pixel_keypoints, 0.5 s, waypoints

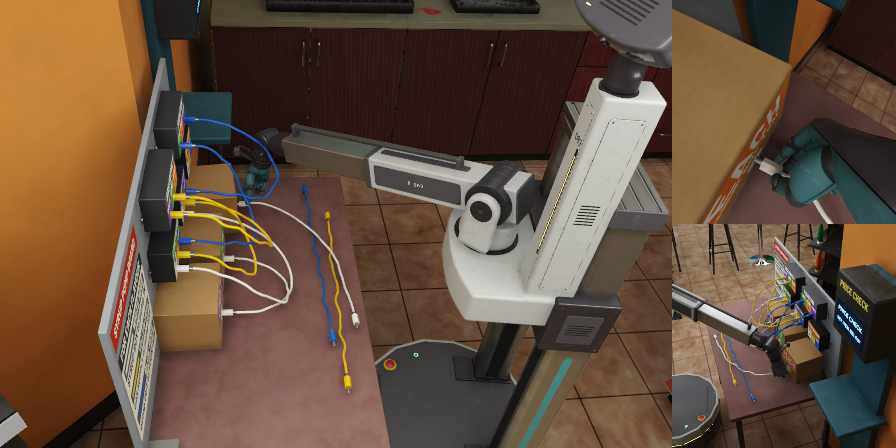R -293 -78 2003, -20 98 5, -23 -9 97, 10, tips 15 35 122, 24 61 122, 5 59 123, -8 29 64, -17 30 56. Base. Camera 2095, 6 -74 -66

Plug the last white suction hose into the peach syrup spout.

R416413497406466499407465494t505535481i497481494m499481490r500500498l500501502 B500500500
